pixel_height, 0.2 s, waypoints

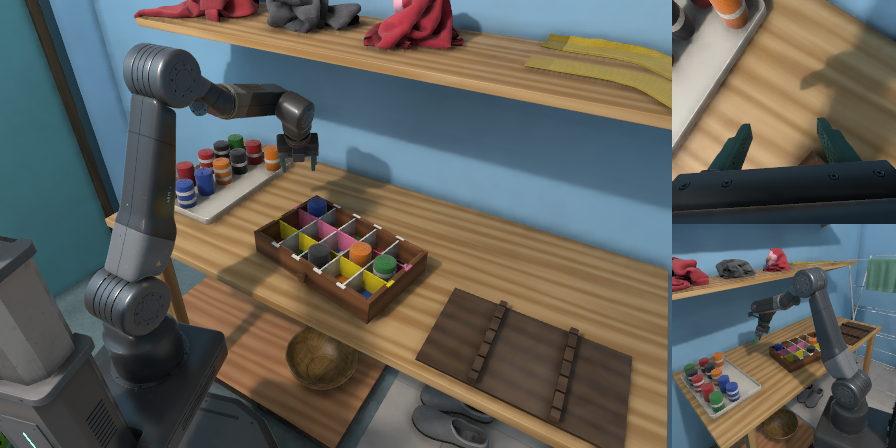R -104 636 1134, -4 92 39, 99 0 11, 74. Base. Camera 768, 0 60 80, 100 -1 0

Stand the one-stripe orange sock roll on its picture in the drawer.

R291158131499500500500 B500500500
